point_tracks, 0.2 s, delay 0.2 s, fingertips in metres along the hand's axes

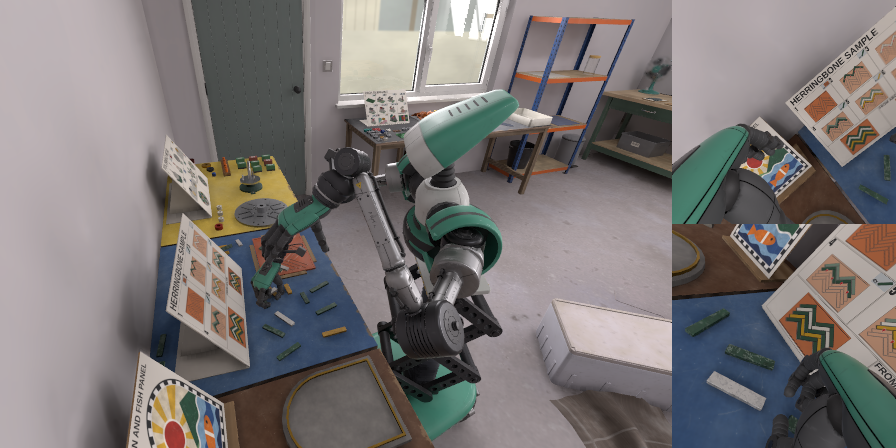R -201 253 1079, 13 89 43, -61 42 -67, 11, tips 17 29 107, 17 65 108, 7 43 74, -10 41 66, -21 39 59. L -81 55 706, -3 84 55, 98 -9 19, 96, tips 15 12 123, 21 -106 124, 4 -106 125, -13 -107 122, -28 -104 102. Base. Camera 837, 3 -84 -55
0: (263.7, 271.2, 1.027)
1: (275.5, 299.7, 1.089)
2: (268.5, 305.2, 1.069)
3 thumb: (0.017, 0.029, 0.107)
4 index: (0.017, 0.065, 0.108)
5 middle: (0.007, 0.043, 0.074)
6 ring: (-0.010, 0.041, 0.066)
7 little: (-0.021, 0.039, 0.059)
10: (294.3, 198.8, 0.641)
11: (323.8, 246.4, 0.717)
12: (268.2, 252.0, 0.696)
13 thumb: (0.015, 0.012, 0.123)
14 index: (0.021, -0.106, 0.124)
15 middle: (0.004, -0.106, 0.125)
16 ring: (-0.013, -0.107, 0.122)
17 little: (-0.028, -0.104, 0.102)
base: (0.000, 0.000, 0.000)

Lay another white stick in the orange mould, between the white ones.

0: (268.9, 277.2, 1.017)
1: (280.6, 305.6, 1.079)
2: (273.4, 311.4, 1.059)
3 thumb: (0.017, 0.028, 0.107)
4 index: (0.017, 0.066, 0.108)
6 ring: (-0.010, 0.040, 0.065)
7 little: (-0.021, 0.040, 0.059)
10: (294.4, 198.8, 0.641)
11: (323.8, 246.4, 0.717)
12: (268.2, 252.0, 0.696)
